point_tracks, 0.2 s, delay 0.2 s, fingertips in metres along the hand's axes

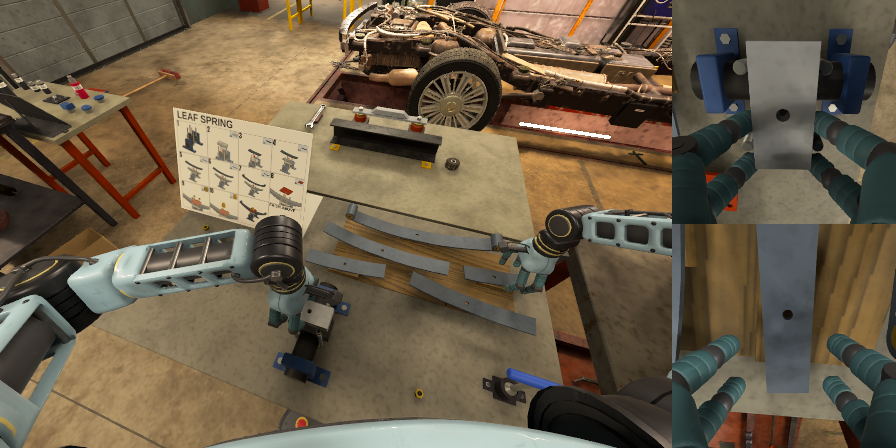R 471 135 669, 1 62 78, 20 -77 61, 63, tips 19 -40 131, 19 39 131, -19 39 131, -19 -39 131. L -78 169 511, 0 62 79, -32 74 -59, 36, tips 19 25 130, 19 -27 131, -19 -27 131, -19 25 130. Base. Head -6 52. Camera 664, 0 -62 -79
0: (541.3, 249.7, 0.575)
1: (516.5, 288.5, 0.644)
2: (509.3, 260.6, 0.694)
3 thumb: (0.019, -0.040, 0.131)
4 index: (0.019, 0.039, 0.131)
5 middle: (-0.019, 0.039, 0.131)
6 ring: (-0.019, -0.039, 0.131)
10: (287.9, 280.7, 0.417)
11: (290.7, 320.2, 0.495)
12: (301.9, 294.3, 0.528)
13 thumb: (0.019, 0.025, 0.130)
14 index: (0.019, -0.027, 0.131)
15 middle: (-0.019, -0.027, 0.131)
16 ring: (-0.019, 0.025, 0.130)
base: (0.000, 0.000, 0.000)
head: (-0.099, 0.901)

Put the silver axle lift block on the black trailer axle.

0: (541.2, 249.7, 0.575)
1: (516.5, 288.7, 0.644)
2: (509.3, 260.6, 0.695)
4 index: (0.019, 0.040, 0.131)
5 middle: (-0.019, 0.040, 0.131)
6 ring: (-0.019, -0.040, 0.131)
10: (288.7, 283.4, 0.426)
11: (293.0, 318.2, 0.508)
12: (301.0, 299.4, 0.533)
13 thumb: (0.019, 0.001, 0.122)
14 index: (0.019, 0.012, 0.112)
15 middle: (-0.019, 0.012, 0.112)
16 ring: (-0.019, -0.011, 0.113)
head: (-0.101, 0.901)
